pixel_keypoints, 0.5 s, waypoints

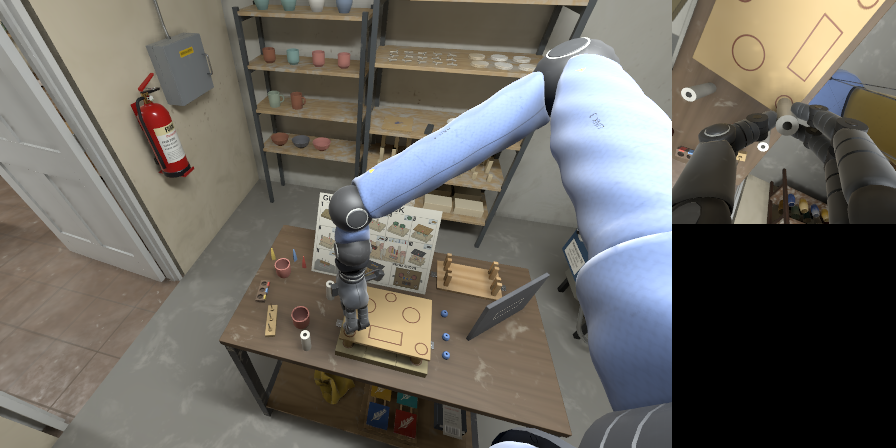R 38 249 801, 1 75 66, 32 62 -72, 14, tips 0 -18 176, 15 18 178, -15 17 178. Base. Camera 908, 0 -73 -68

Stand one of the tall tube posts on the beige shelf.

R514599506512634501514644513t500518493i500485494m500487495 B500500500
